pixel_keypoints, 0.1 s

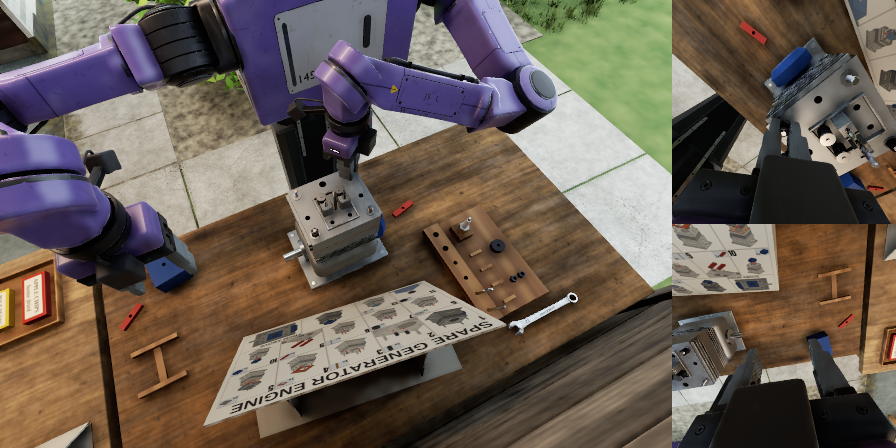R -235 66 442, 4 46 89, -91 39 -16, 60. L 24 -107 638, 4 46 89, -45 80 -39, 12. Base. Camera 1539, -4 -46 -89

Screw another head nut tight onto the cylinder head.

R268514500 L511350500506431495517404504 B500500500
